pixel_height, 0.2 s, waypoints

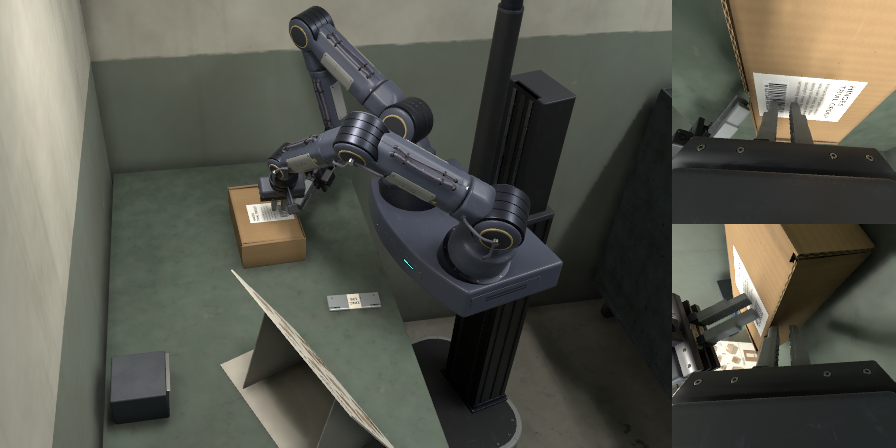R -44 1242 1618, -45 50 -74, 27 87 42, 12. L -100 1219 1574, -11 91 41, -97 -1 -23, 14. Base. Camera 1307, 3 63 78, 100 -4 0

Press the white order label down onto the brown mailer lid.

R299202065500500500501 L279205085500500499499 B500500500
